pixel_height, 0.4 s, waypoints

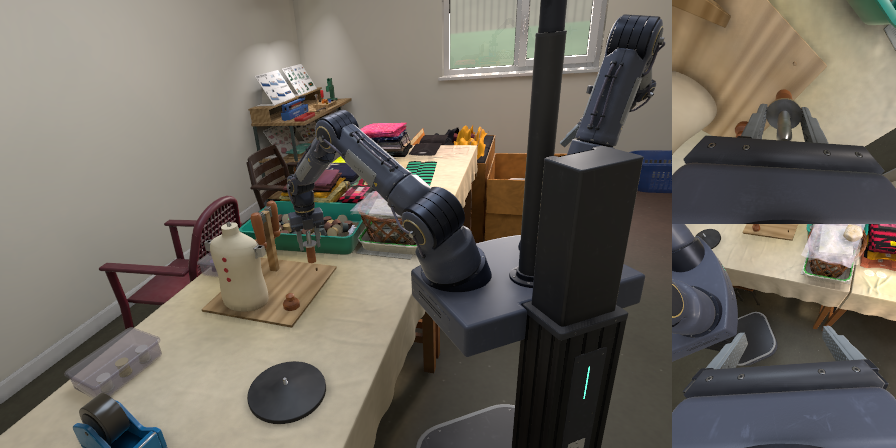R 672 409 1296, -69 73 3, 5 0 100, 110. L -160 669 1335, 0 100 1, 97 0 23, 47. Base. Camera 816, -4 41 91, 99 11 0

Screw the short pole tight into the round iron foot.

R572146407500500500500 L302265149500460500490 B500500500
